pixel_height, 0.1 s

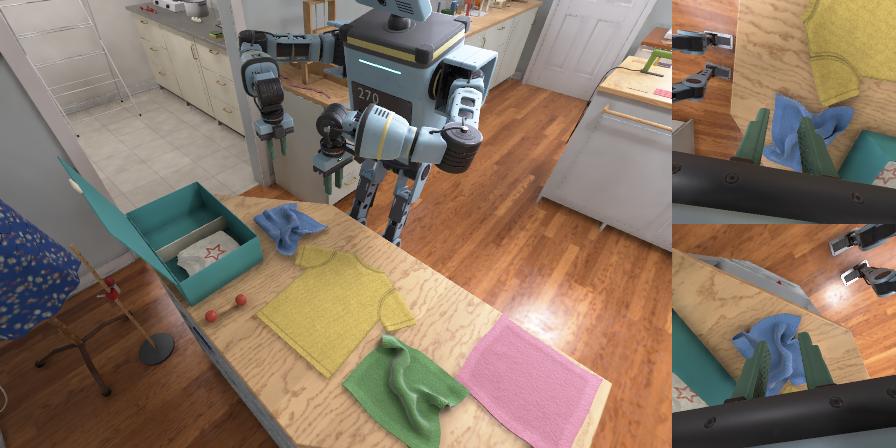R -191 610 958, 0 100 1, 87 -1 50, 31. L -5 609 775, 0 100 0, -69 0 -72, 31. Base. Camera 818, 0 70 71, 100 0 0

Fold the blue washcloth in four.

R279161178500514500500 L329193179500501500500 B500500500
